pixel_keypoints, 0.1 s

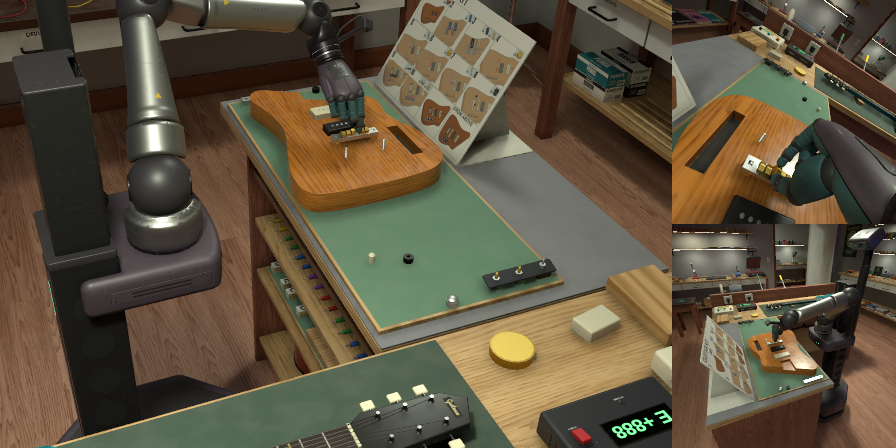R 41 -205 1804, 17 84 52, 35 45 -82, 2, tips 15 34 124, 16 59 126, 6 43 69, -10 41 61, -21 40 56. Base. Camera 1831, 2 -81 -58

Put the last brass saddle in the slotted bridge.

R509274502517352500520355503t501505499i501494498m500500500r500500500l500500500 B500500500
